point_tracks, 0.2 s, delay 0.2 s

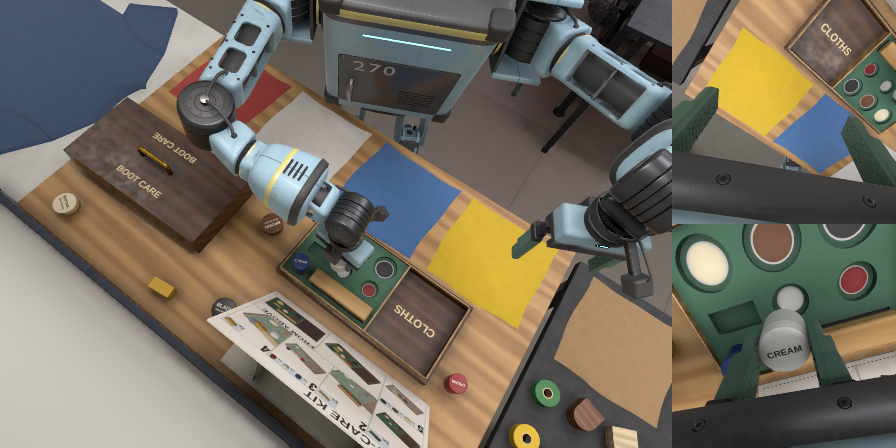R 11 76 920, -6 41 91, 74 63 -23, 40. L 340 51 646, -6 41 91, -98 -18 2, 110. Base. Camera 969, 6 -42 -91
0: (344.5, 236.6, 0.811)
1: (329.7, 249.0, 0.927)
2: (350.1, 266.5, 0.913)
10: (606.4, 224.2, 0.537)
11: (514.1, 248.8, 0.647)
12: (598.0, 263.8, 0.645)
base: (0.000, 0.000, 0.000)

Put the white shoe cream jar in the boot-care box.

0: (349.0, 242.7, 0.839)
1: (334.8, 254.6, 0.954)
2: (353.6, 270.8, 0.941)
10: (605.8, 224.2, 0.538)
11: (513.6, 248.8, 0.648)
12: (597.4, 263.8, 0.646)
